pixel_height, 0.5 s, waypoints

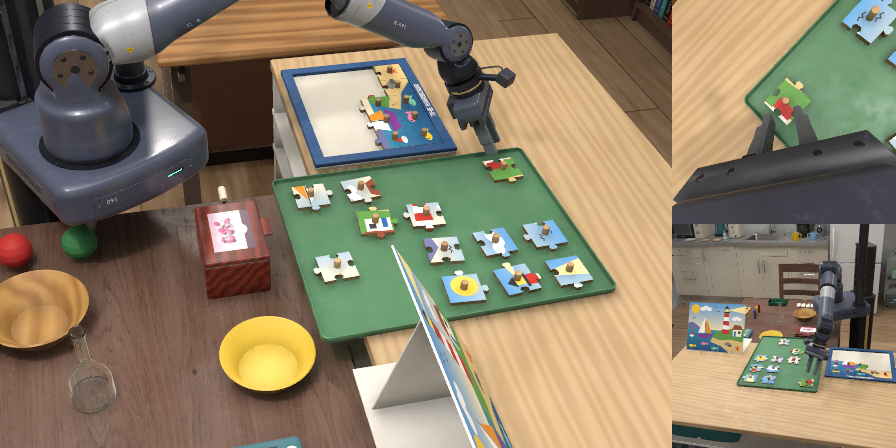R 325 949 1313, 47 88 -12, -26 1 -97, 30. Base. Camera 1011, 2 66 75, 100 -3 0

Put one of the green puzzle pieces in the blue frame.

R497149052499499496500 B500500500
